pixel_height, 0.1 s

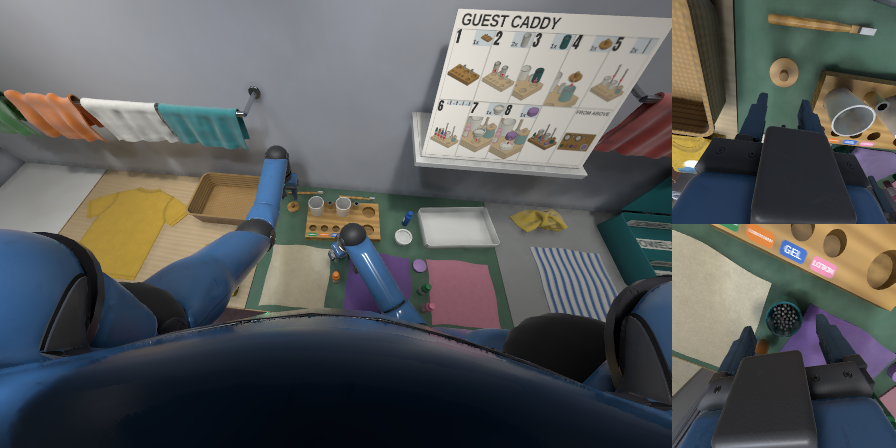R 24 800 311, -11 98 18, 86 0 51, 85. L -199 783 556, 0 100 0, 100 0 -8, 44. Base. Camera 902, 0 88 47, 100 0 0

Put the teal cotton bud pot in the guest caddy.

R341250095500500500497 L288195119 B500500500
